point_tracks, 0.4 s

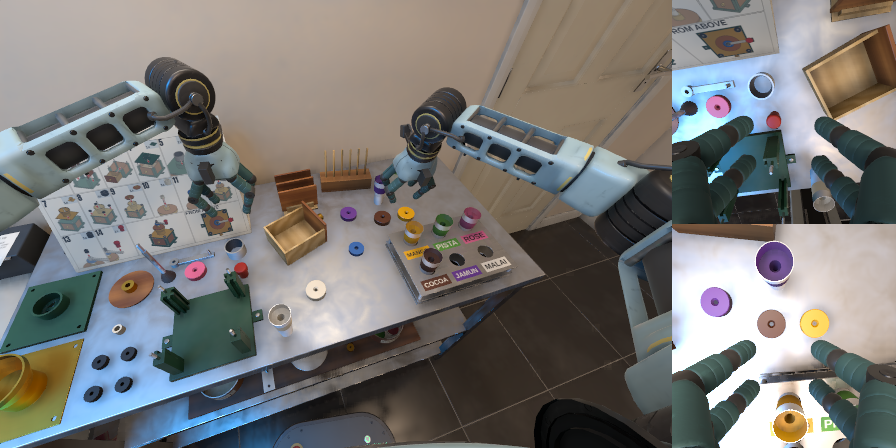R 159 -80 639, -5 45 89, 98 -17 13, 42, tips 19 -29 131, 19 29 131, -19 29 131, -19 -29 131. L -211 -42 535, 0 64 77, 99 -11 9, 48, tips 19 32 131, 19 -32 131, -19 -32 131, -19 32 131. Base. Head -8 50. Camera 1422, 0 -64 -77
0: (417.9, 155.6, 0.532)
1: (389.3, 191.4, 0.635)
2: (413.9, 187.4, 0.644)
3: (0.019, -0.029, 0.131)
4: (0.019, 0.029, 0.131)
5: (-0.019, 0.029, 0.131)
6: (-0.019, -0.029, 0.131)
10: (207.1, 151.0, 0.443)
11: (246.4, 200.2, 0.538)
12: (211.7, 203.5, 0.532)
13: (0.019, 0.032, 0.131)
14: (0.019, -0.032, 0.131)
15: (-0.019, -0.032, 0.131)
16: (-0.019, 0.032, 0.131)
base: (0.000, 0.000, 0.000)
head: (-0.139, 0.871)

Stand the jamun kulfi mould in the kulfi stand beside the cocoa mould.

0: (395.0, 133.6, 0.595)
1: (372.3, 167.9, 0.701)
2: (395.9, 165.5, 0.707)
4: (0.019, 0.030, 0.131)
5: (-0.019, 0.030, 0.131)
6: (-0.019, -0.030, 0.131)
10: (206.9, 150.9, 0.443)
11: (246.4, 200.1, 0.538)
12: (211.5, 203.5, 0.532)
